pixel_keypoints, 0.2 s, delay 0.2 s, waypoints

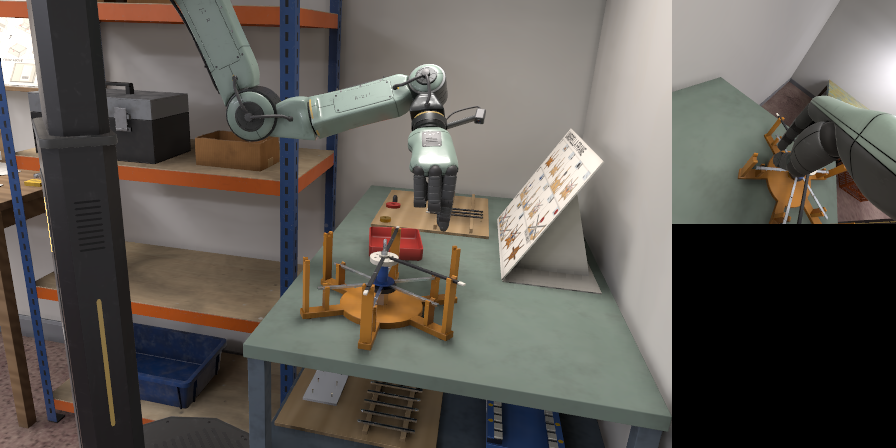R 190 -9 995, 5 97 23, -14 23 -96, 0, tips 19 43 148, 21 70 150, 8 52 89, -13 49 80. Base. Camera 470, 3 -95 -32

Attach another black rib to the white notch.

R606393532605487532608491533t500500500i500500500m500500500r500500499 B501500500
